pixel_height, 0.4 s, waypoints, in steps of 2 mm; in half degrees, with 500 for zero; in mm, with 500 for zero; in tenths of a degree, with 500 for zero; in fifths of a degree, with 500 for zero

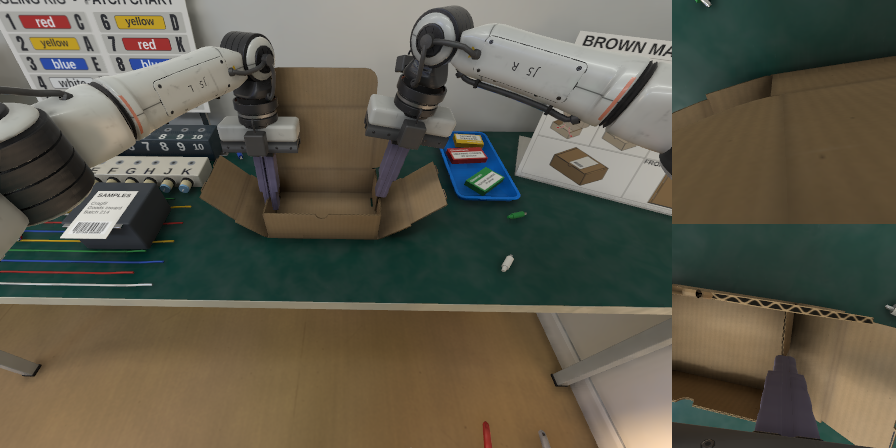R 88 370 417, -17 99 1, 99 17 -2, 0. L -129 409 420, 0 99 -16, 100 0 -2, 2. Base. Head -3 49. Camera 1243, 0 75 66, 100 0 0

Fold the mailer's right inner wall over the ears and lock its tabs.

R418167463510509498516 L272203415500500500498 B500500500
